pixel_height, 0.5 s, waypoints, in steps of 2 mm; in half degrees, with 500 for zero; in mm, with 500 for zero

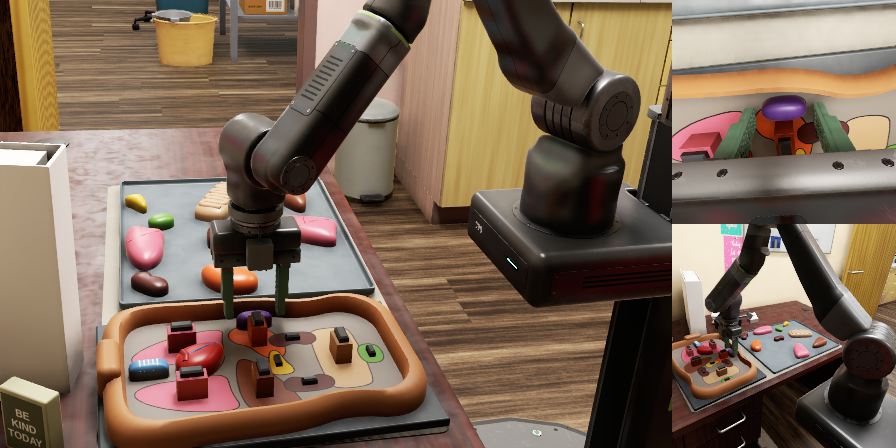R -79 599 1018, 0 100 0, 97 0 24, 58. Camera 1401, 2 42 91, 100 -5 0

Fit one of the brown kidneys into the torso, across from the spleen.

R233271421500485500490
